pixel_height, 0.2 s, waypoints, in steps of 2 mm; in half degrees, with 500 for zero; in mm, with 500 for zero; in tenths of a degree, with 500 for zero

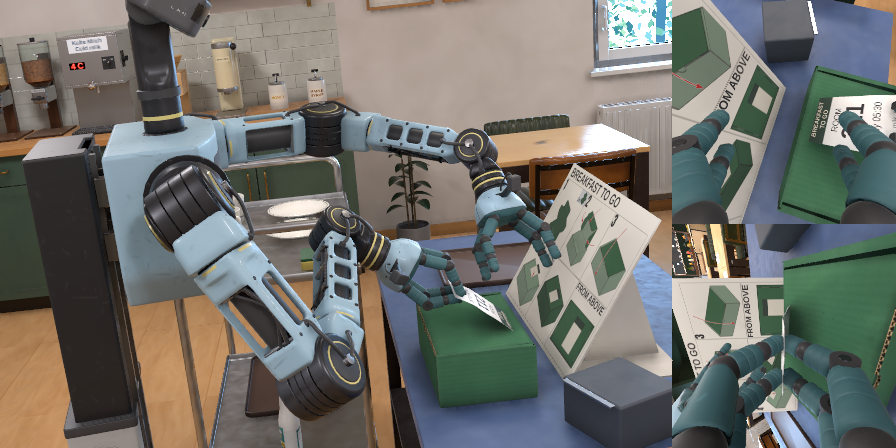R 143 504 1305, 84 54 3, -54 84 -2, 0, tips 19 -6 130, 19 5 130, -19 4 131, -19 -7 130. L 263 488 1364, 20 78 -59, -95 0 -32, 99, tips 19 58 131, 19 -58 131, -19 -58 132, -19 58 131. Base. Camera 1511, -3 27 96, 99 10 0

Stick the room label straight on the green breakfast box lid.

R446307489499500514500t500510494i500484492m500483491r500518491 L525281498501502500499t500500500i500500501m500500500r500500500 B500500500
